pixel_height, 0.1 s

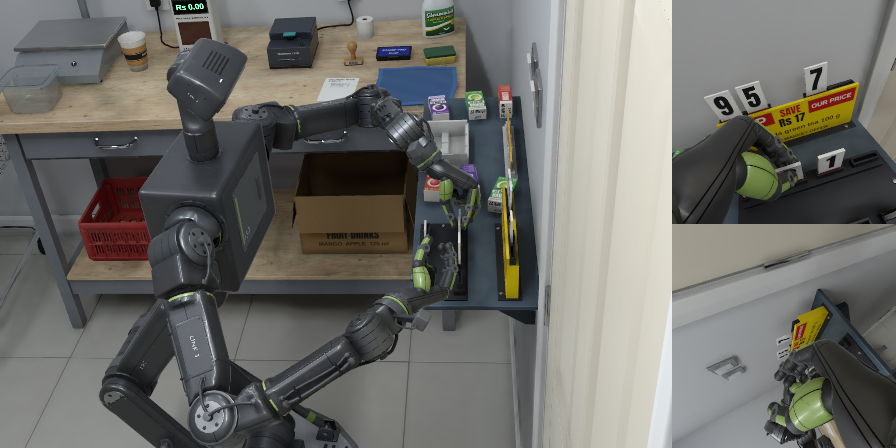R 83 980 1276, 24 -54 81, 69 68 25, 27, tips 15 26 125, 24 68 126, 7 67 126, -10 40 66, -21 39 59. L 152 1109 1523, -2 91 -41, -100 0 4, 1, tips 15 -36 125, 24 -52 126, 6 -53 126, -10 -40 66, -21 -40 59. Base. Camera 1188, -6 58 81, 100 10 0

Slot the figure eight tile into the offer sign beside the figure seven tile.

R436246208500500500501t500500500i500500500m500500500r500500500l501500500 L460215093500500500499t501488496i498505498m500504498r500500497l500500498
